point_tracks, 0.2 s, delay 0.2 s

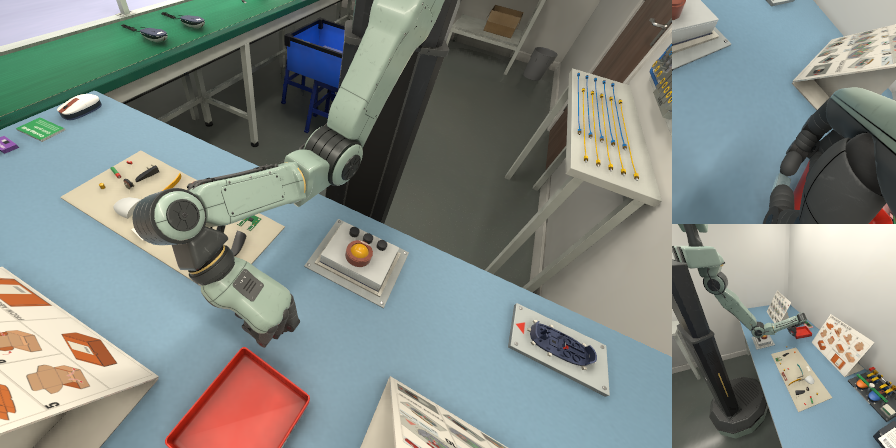R -128 183 565, -14 71 69, 93 34 -16, 4, tips 22 38 129, 24 70 131, 8 53 78, -13 50 69. Base. Camera 621, 11 -64 -76
0: (262.3, 286.9, 0.482)
1: (257.9, 321.9, 0.567)
2: (269.9, 327.0, 0.563)
3: (0.022, 0.038, 0.129)
4: (0.024, 0.070, 0.131)
5: (0.008, 0.053, 0.078)
6: (-0.013, 0.050, 0.069)
base: (0.000, 0.000, 0.000)

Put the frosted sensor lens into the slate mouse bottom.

0: (331.2, 309.1, 0.470)
1: (317.6, 342.9, 0.554)
2: (328.6, 345.5, 0.553)
3: (0.022, 0.043, 0.127)
4: (0.025, 0.066, 0.129)
5: (0.008, 0.053, 0.079)
6: (-0.013, 0.050, 0.070)
